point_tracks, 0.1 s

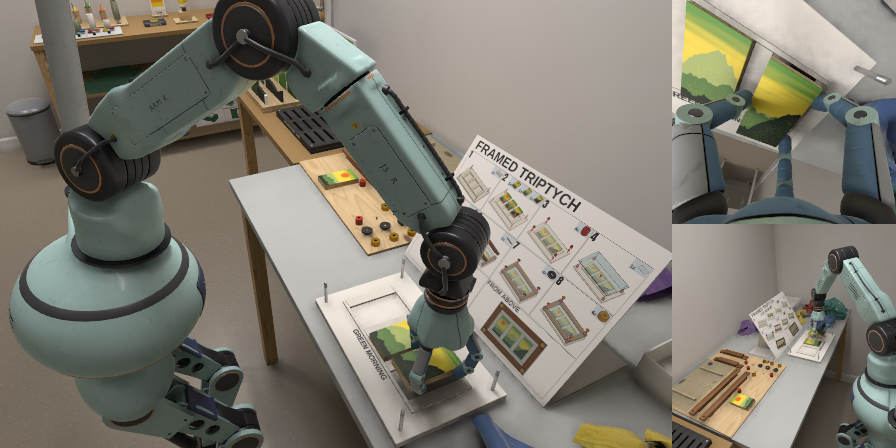R 154 227 741, 0 81 59, 40 54 -74, 69, tips 0 -47 146, 34 22 147, -35 22 146. Base. Camera 1478, -1 -81 -59
0: (441.4, 313.3, 0.670)
1: (416.7, 345.2, 0.774)
2: (447.8, 388.3, 0.708)
3: (0.000, -0.047, 0.146)
4: (0.034, 0.022, 0.147)
5: (-0.035, 0.022, 0.146)
base: (0.000, 0.000, 0.000)

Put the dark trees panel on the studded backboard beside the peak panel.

0: (440.6, 313.6, 0.671)
1: (419.1, 348.7, 0.769)
2: (445.1, 384.6, 0.714)
3: (0.000, -0.030, 0.143)
4: (0.029, 0.012, 0.145)
5: (-0.030, 0.012, 0.144)
